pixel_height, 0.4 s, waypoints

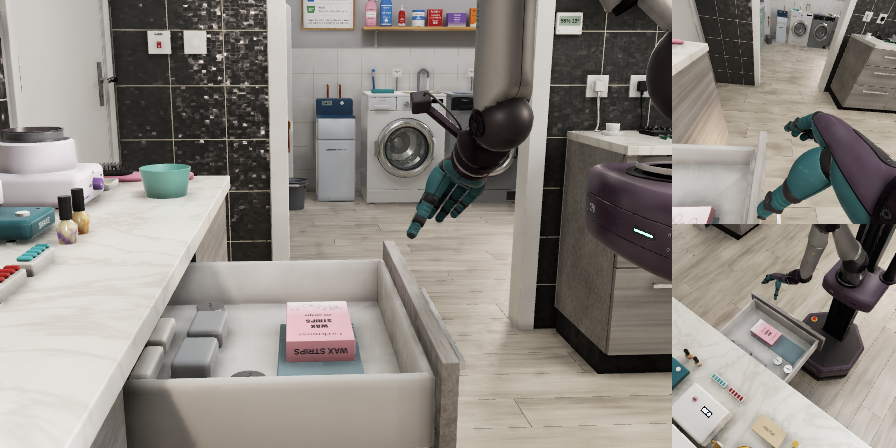R 127 230 1023, -47 86 21, 27 -9 96, 96, tips 15 -12 123, 21 106 124, 4 106 125, -13 107 122, -28 104 102. Camera 384, 0 23 97, 100 0 0

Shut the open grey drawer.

R437248101504514498500i500500500m500500500r500500500l500500500
